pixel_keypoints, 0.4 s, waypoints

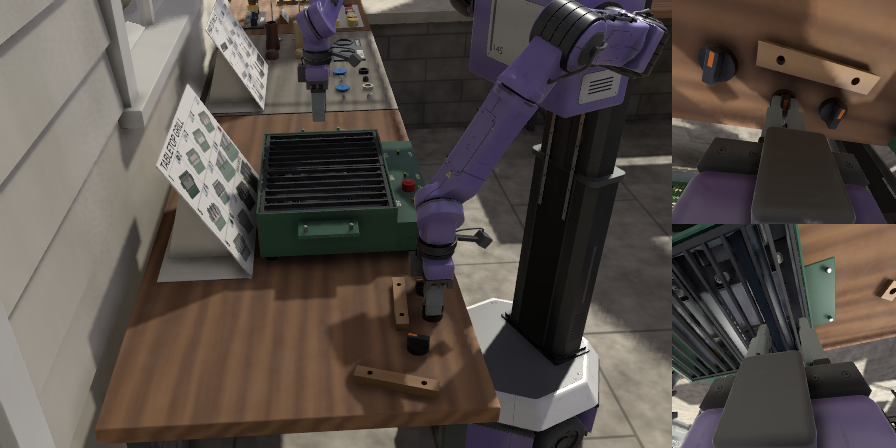R -39 -266 1575, 2 85 53, 4 -53 85, 42. L 179 150 1230, 2 85 53, -5 -53 85, 11. Base. Camera 814, -2 -84 -53

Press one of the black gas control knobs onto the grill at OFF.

R481258500 L598520494594595490596605498 B500500500
